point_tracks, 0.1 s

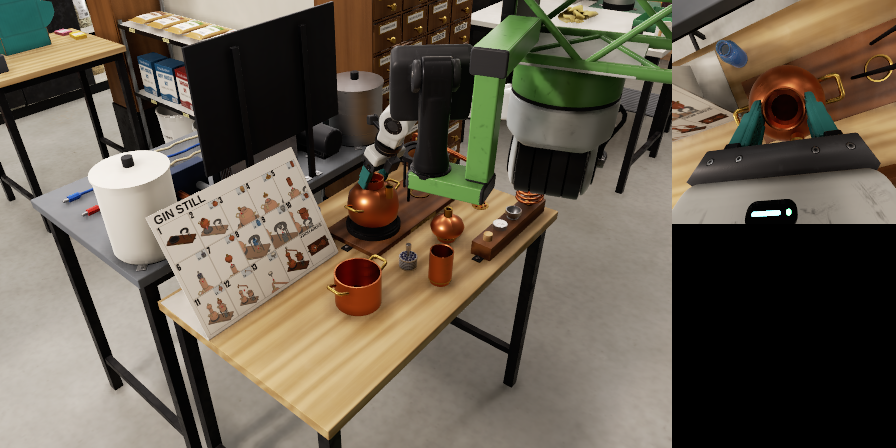R 97 -118 1520, -22 57 79, 80 -36 48, 56. Base. Camera 921, -4 -83 -56
0: (385.4, 147.0, 1.424)
1: (360.9, 182.6, 1.501)
2: (383.2, 173.2, 1.538)
base: (0.000, 0.000, 0.000)

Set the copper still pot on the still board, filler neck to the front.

0: (385.4, 149.8, 1.428)
1: (362.4, 184.4, 1.508)
2: (381.7, 176.2, 1.539)
